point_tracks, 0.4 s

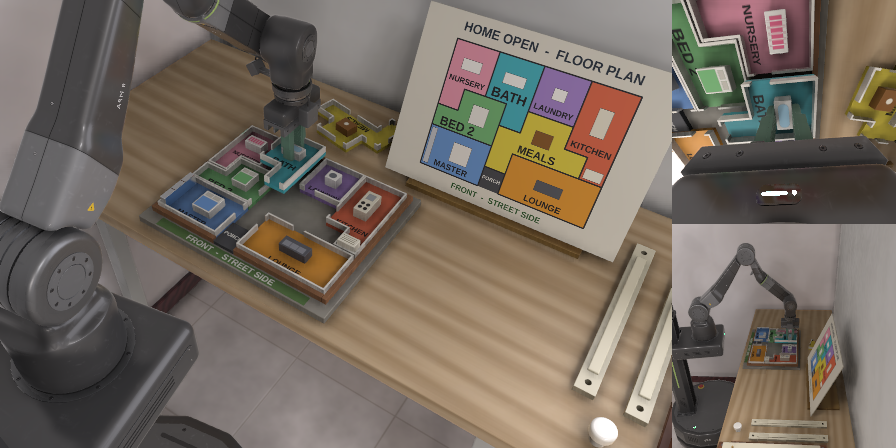R -80 -141 1213, -2 70 72, 56 -59 59, 21. Base. Camera 842, 2 -69 -72
0: (291.2, 95.2, 1.126)
1: (286.3, 154.0, 1.201)
2: (299.1, 142.8, 1.225)
base: (0.000, 0.000, 0.000)

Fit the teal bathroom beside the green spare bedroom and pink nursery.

0: (290.3, 96.3, 1.128)
1: (286.9, 154.0, 1.205)
2: (297.7, 144.2, 1.225)
